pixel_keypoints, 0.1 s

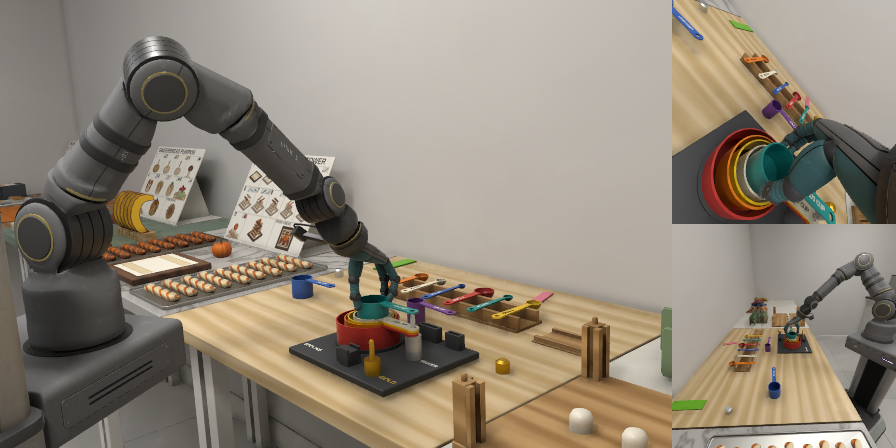R 61 129 1179, 6 98 18, 78 -15 60, 49, tips 13 9 105, 18 70 106, 3 70 105. Base. Camera 444, -6 -98 -19

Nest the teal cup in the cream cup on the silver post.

R531514500522621504546611497t499513499i500492499m500496499
